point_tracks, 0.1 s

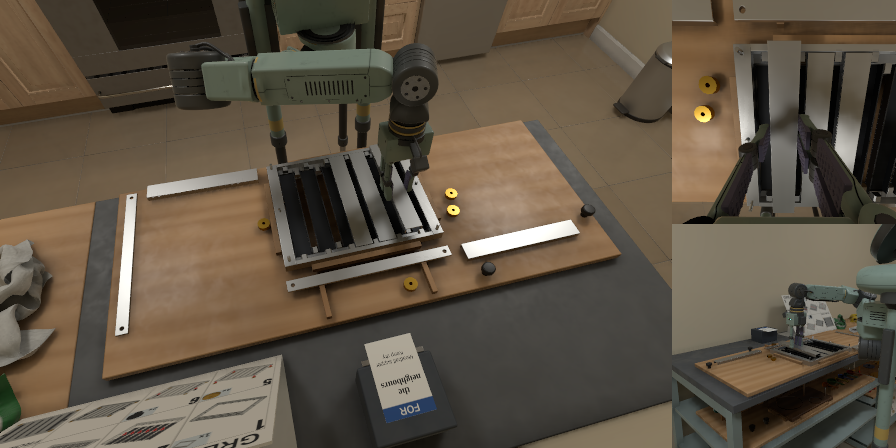R 125 -80 768, 3 59 81, -97 20 -12, 33. Base. Camera 1556, -1 -55 -84
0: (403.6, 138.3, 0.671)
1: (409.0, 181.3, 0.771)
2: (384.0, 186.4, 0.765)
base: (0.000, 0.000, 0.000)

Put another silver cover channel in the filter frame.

0: (403.9, 138.2, 0.671)
1: (407.4, 181.6, 0.770)
2: (386.0, 185.9, 0.765)
